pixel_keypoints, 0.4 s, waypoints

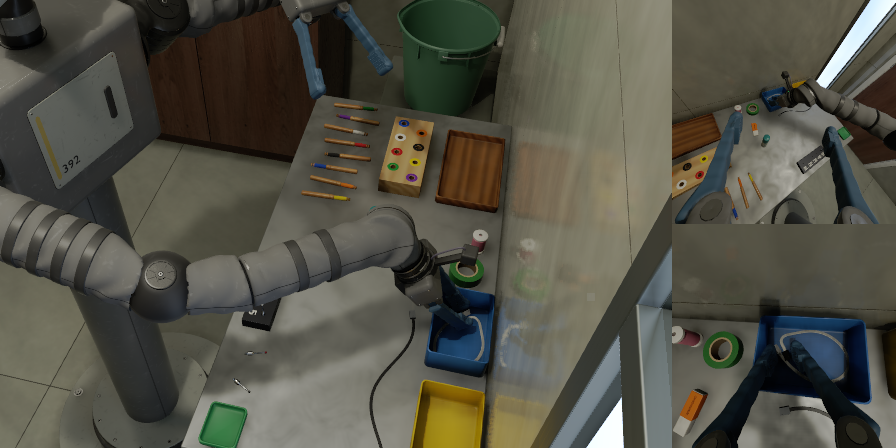R 214 153 1209, 55 54 63, 0 76 -66, 22. L 25 -233 1116, 43 90 1, -77 37 -51, 124. Camera 1916, 2 -66 -75

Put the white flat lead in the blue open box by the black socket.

R588559478
